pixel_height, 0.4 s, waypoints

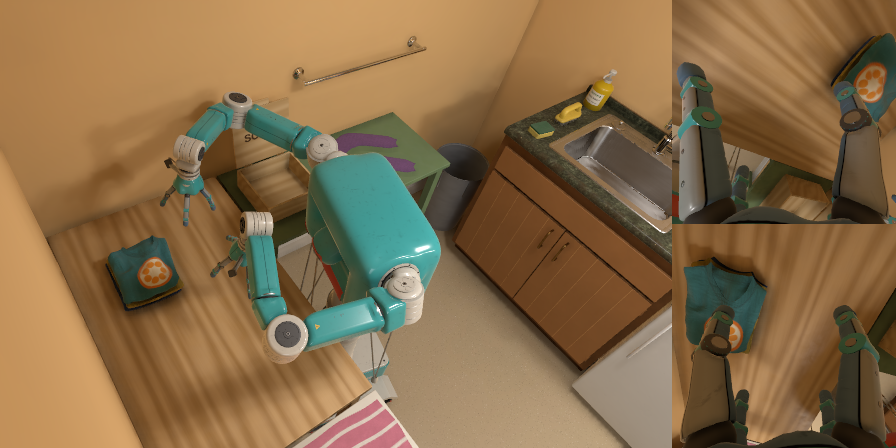R -287 1154 1007, -8 99 -6, 99 9 9, 126, tips 0 -73 124, 73 0 123, 0 73 123, -73 0 123. L -109 1156 794, -21 98 5, -88 -17 -45, 126, tips 0 73 123, 94 0 110, 0 -73 123, -96 0 108. Base. Camera 1374, 11 76 65, 99 -14 0

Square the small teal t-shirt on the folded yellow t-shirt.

done
